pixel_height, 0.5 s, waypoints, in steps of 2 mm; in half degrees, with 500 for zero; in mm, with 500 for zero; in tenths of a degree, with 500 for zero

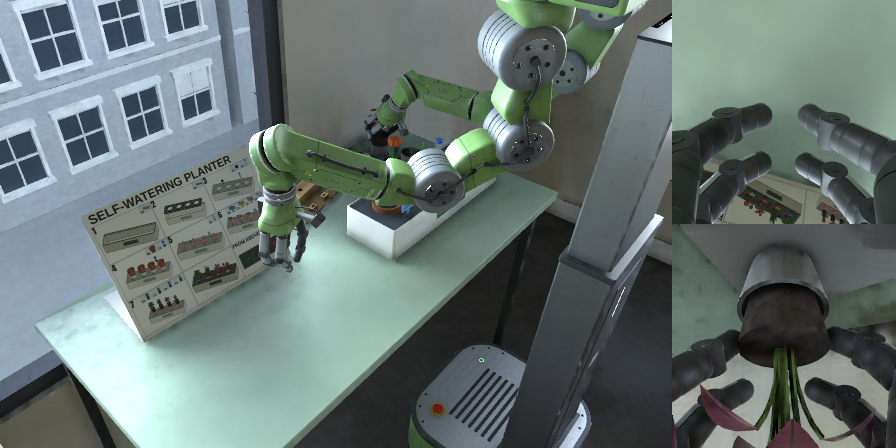R 135 864 1612, -30 82 49, -85 0 -53, 49, tips 18 -32 146, 18 33 147, -18 22 143, -18 -29 144. L -105 744 848, 0 100 0, -45 0 -89, 16, tips 19 16 147, 18 -16 146, -18 -16 147, -18 16 146. Base. Camera 1744, 0 61 79, 100 0 0

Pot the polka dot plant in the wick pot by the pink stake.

R383105488500503500485t500515496i500471490m500494499r500509499 L284258500500500500501t500500499i500500500m500500500r500500500 B500500500
